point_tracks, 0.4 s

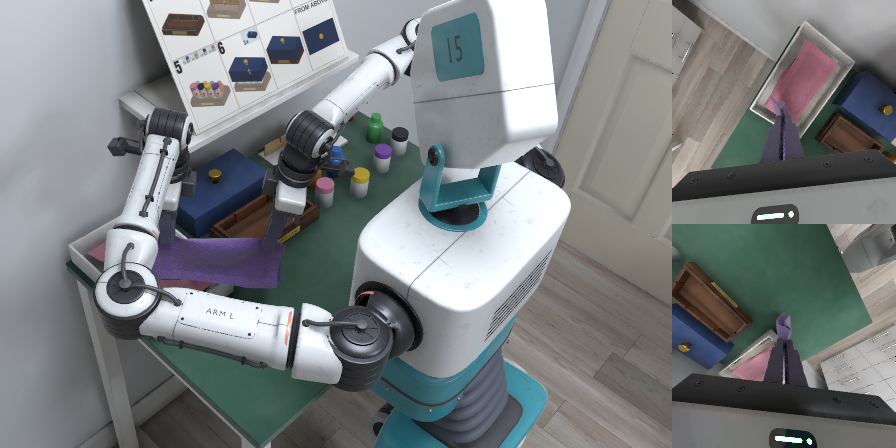R -122 30 1365, -31 67 67, 0 71 -71, 4. L -307 19 1356, -17 65 74, 1 -75 66, 4. Base. Camera 1194, 8 -71 -70
0: (286.0, 193.6, 1.284)
1: (269.3, 234.6, 1.374)
2: (268.4, 244.1, 1.357)
10: (167.1, 188.6, 1.267)
11: (167.7, 228.4, 1.364)
12: (165.6, 238.4, 1.348)
base: (0.000, 0.000, 0.000)

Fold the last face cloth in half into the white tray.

0: (258.5, 202.5, 1.269)
1: (238.2, 242.4, 1.355)
2: (234.9, 249.7, 1.340)
10: (140.4, 184.0, 1.272)
11: (140.9, 221.8, 1.370)
12: (136.6, 229.8, 1.358)
